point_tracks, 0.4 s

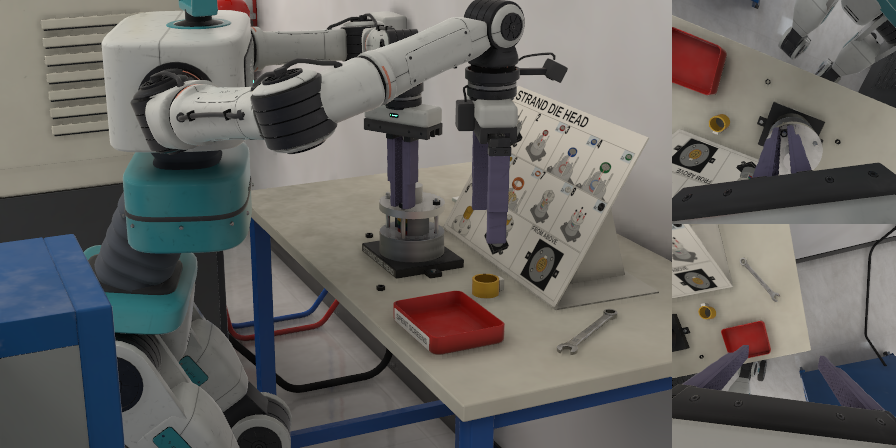R 205 -10 1504, 2 95 32, 2 32 -95, 128. L 114 -42 1908, 2 95 32, -78 -18 60, 14. Base. Camera 706, -2 -95 -32
0: (489.8, 128.7, 1.465)
1: (479.6, 198.9, 1.574)
2: (495.9, 234.0, 1.434)
10: (401.7, 130.1, 1.870)
11: (393.8, 196.9, 1.918)
12: (410.1, 200.3, 1.898)
base: (0.000, 0.000, 0.000)

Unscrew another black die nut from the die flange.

0: (489.8, 128.4, 1.465)
1: (479.6, 198.6, 1.574)
2: (496.0, 233.7, 1.434)
10: (402.2, 129.9, 1.870)
11: (396.6, 199.0, 1.906)
12: (407.8, 197.8, 1.911)
